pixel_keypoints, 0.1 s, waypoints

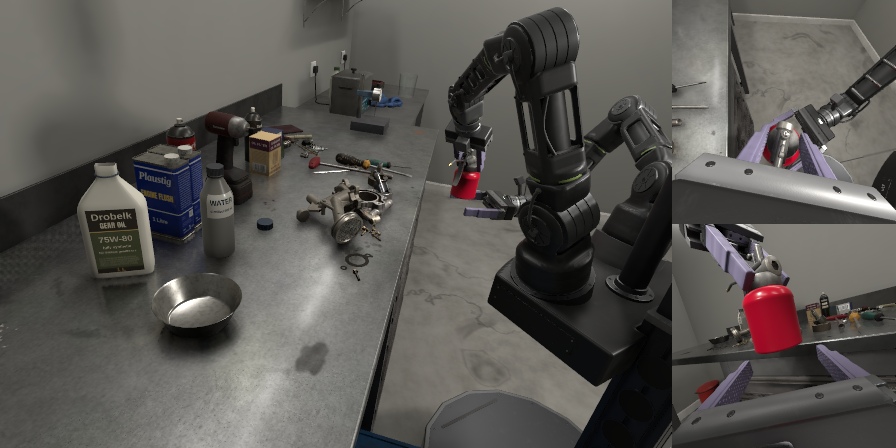R 374 -63 1279, -99 -5 -14, -10 -48 87, 108. L 383 -172 1222, 29 52 80, 79 34 -51, 49. Camera 1426, 8 -88 -47

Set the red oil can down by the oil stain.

R661470500631482500616454500 L625347479635395488615388479
